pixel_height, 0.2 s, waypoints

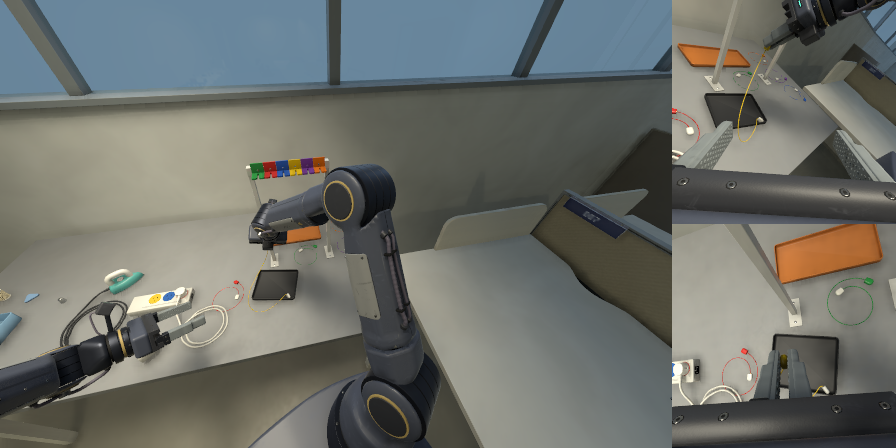R -235 569 539, -27 86 44, 96 21 18, 8. L -372 561 281, 68 32 66, 73 -42 -54, 110. Camera 814, 0 66 75, 100 0 0

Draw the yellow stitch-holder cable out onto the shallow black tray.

R277239217501502499493 L191313253500500500500
